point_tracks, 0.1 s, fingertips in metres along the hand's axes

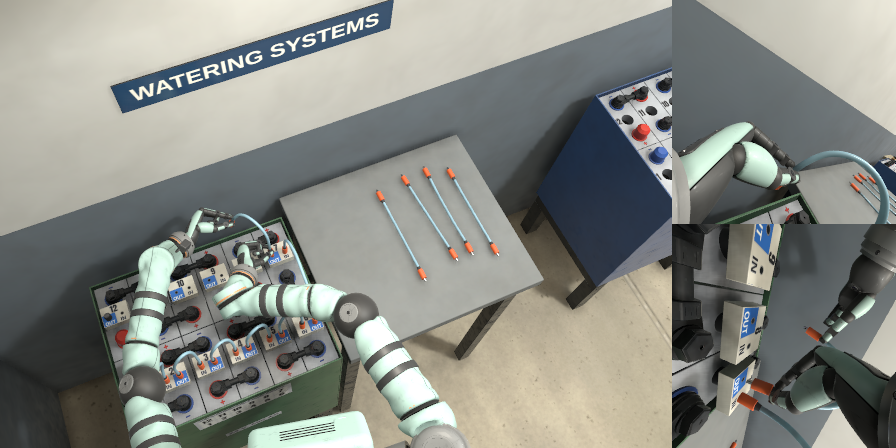R -164 63 1582, 68 -20 71, -56 -77 31, 0, tips 13 32 105, 13 49 106, 6 38 52. L -256 -10 1569, 93 -5 37, 22 87 -44, 0, tips 11 -30 106, 14 -45 106, 6 -38 52. Base. Camera 2394, 2 -44 -90
0: (228.0, 261.1, 1.497)
1: (269.5, 252.3, 1.579)
2: (265.1, 245.9, 1.585)
3 thumb: (0.013, 0.032, 0.105)
4 index: (0.013, 0.049, 0.106)
5 middle: (0.006, 0.038, 0.052)
10: (177.4, 221.0, 1.525)
11: (228.9, 222.3, 1.564)
12: (227.6, 215.1, 1.573)
13 thumb: (0.011, -0.030, 0.106)
14 index: (0.014, -0.045, 0.106)
15 middle: (0.006, -0.038, 0.052)
base: (0.000, 0.000, 0.000)

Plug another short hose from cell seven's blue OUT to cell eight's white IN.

0: (228.0, 261.0, 1.499)
1: (269.4, 252.2, 1.580)
2: (265.1, 245.8, 1.587)
3 thumb: (0.015, 0.056, 0.094)
4 index: (0.018, 0.025, 0.095)
10: (177.3, 221.0, 1.525)
11: (228.7, 222.3, 1.565)
12: (227.5, 215.1, 1.574)
13 thumb: (0.015, -0.058, 0.094)
14 index: (0.019, -0.019, 0.093)
15 middle: (0.006, -0.039, 0.052)
